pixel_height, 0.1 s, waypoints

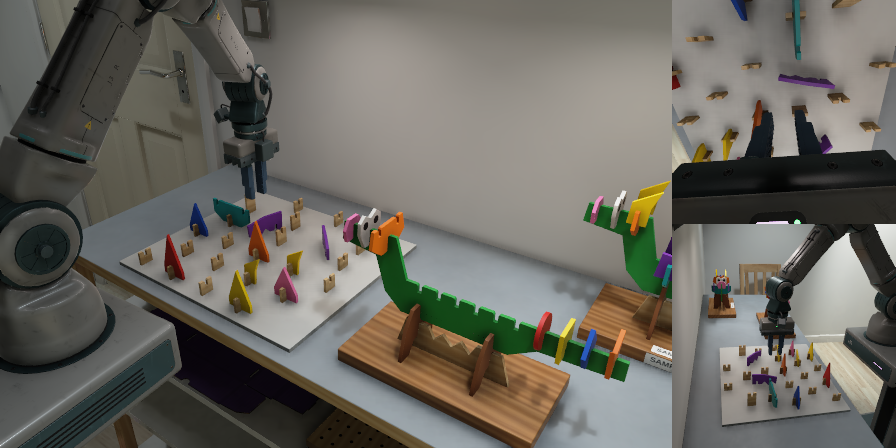R -176 516 1099, 0 100 -1, 60 0 80, 24. Base. Camera 653, -1 48 88, 100 2 0

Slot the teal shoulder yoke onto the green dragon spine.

R229195085501501500500 B500500500
